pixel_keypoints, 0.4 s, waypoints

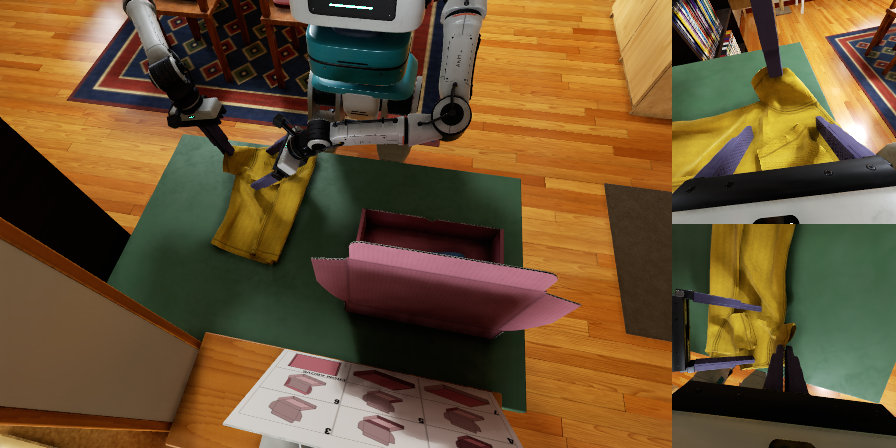R -302 -205 1080, 30 51 80, -93 -4 37, 4. L -207 -160 1113, -65 20 73, 26 -85 46, 116. Base. Camera 903, -5 -49 -87

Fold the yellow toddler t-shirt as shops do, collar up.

R372334475404381470400382469 L451395501435388501419444501
